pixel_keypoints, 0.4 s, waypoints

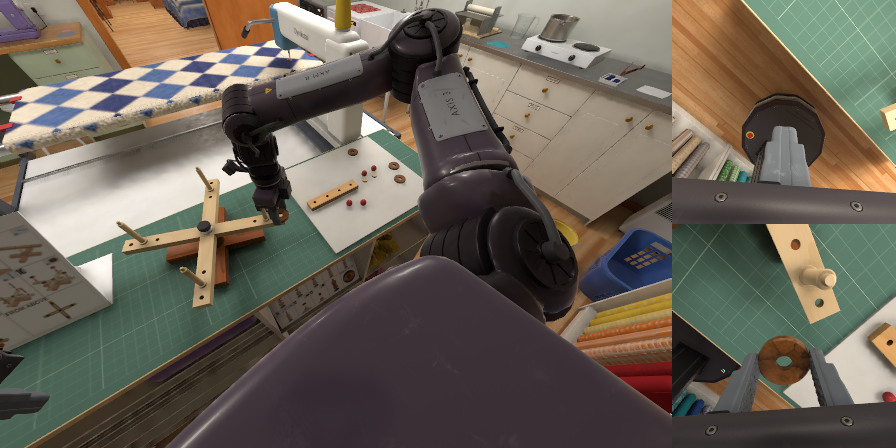R -155 -30 613, 0 58 81, 11 -81 58, 45. L -420 245 308, -1 58 81, 27 -78 56, 0. Base. Head -44 54. Camera 657, 0 -58 -81

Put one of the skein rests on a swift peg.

R354459310376526343386497343 L099777499 B500500500
